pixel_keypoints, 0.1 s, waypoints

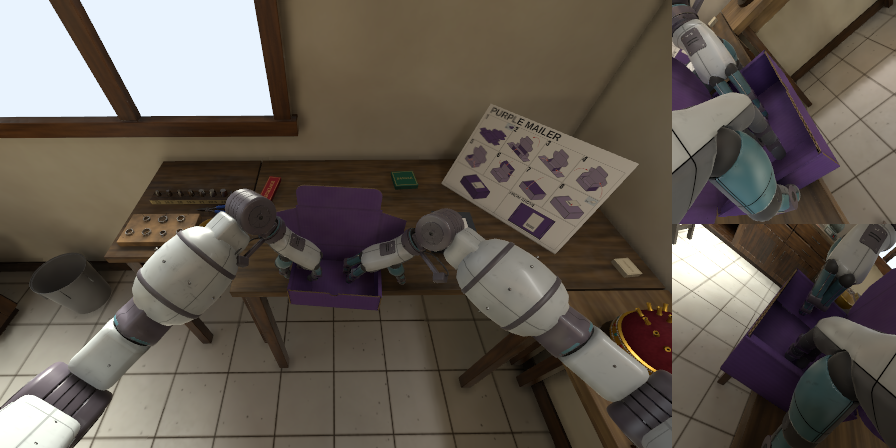R 109 149 812, 0 57 82, -100 -6 4, 119, tips 22 -14 152, 30 130 153, 6 131 154. L -99 136 784, -16 58 80, -98 -15 -9, 21, tips 21 -31 152, 22 -91 154, 8 -54 89. Base. Head 0 49. Camera 728, 0 -66 -75

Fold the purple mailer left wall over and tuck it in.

R542549510564582506514578510t500500501i500501500m500492502 L464541502455574503468576501t500499500i501506499m500500501 B500500500 E499500
